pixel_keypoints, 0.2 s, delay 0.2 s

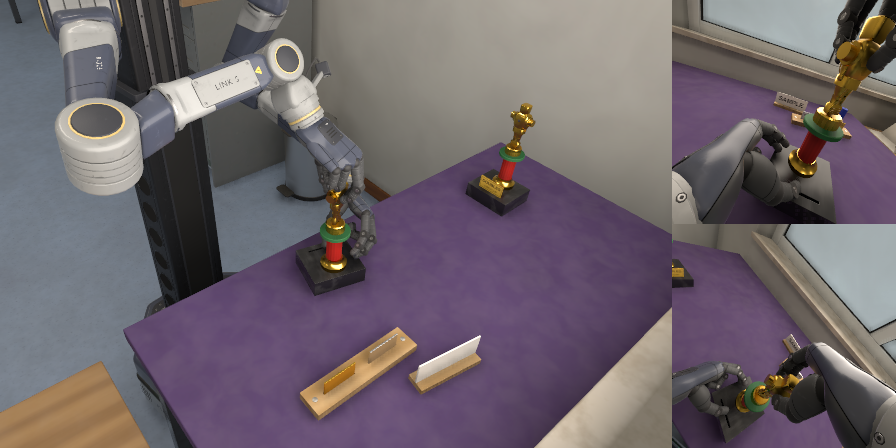R 3 -59 926, -5 75 66, 87 36 -34, 21, tips 15 29 124, 23 65 126, 6 64 126, -10 42 56, -22 42 51. L 11 45 1062, -36 91 -22, -88 -25 41, 52, tips 15 -13 124, 24 -80 126, 6 -81 125, -10 -40 66, -21 -39 60. Base. Camera 774, 5 -76 -65

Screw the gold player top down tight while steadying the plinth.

R505359502499440503503454498t503527490i498486496m499485494r500500500l501499500 L525453501488525502521540499t496501501i500500500m500500500r500500500l500500500 B500500500
